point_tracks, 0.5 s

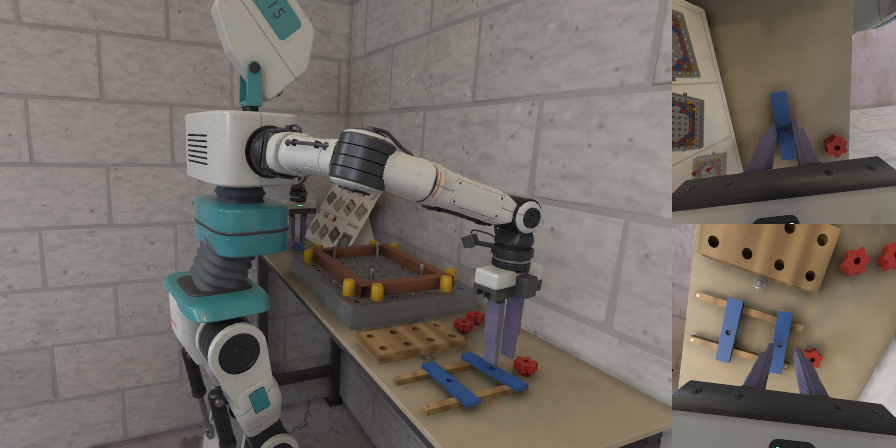R 301 237 783, -4 98 20, 85 -8 52, 37. L -148 75 1637, -4 98 19, -91 5 -41, 28. Base. Camera 424, 3 -98 -19
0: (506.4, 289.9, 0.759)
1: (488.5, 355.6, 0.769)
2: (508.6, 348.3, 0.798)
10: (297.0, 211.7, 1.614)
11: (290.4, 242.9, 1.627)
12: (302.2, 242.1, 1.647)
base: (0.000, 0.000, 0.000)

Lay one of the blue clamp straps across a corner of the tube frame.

0: (506.5, 290.0, 0.759)
1: (488.7, 355.7, 0.768)
2: (508.8, 348.4, 0.798)
10: (304.6, 186.8, 1.569)
11: (301.4, 219.0, 1.587)
12: (306.3, 218.7, 1.597)
base: (0.000, 0.000, -0.001)
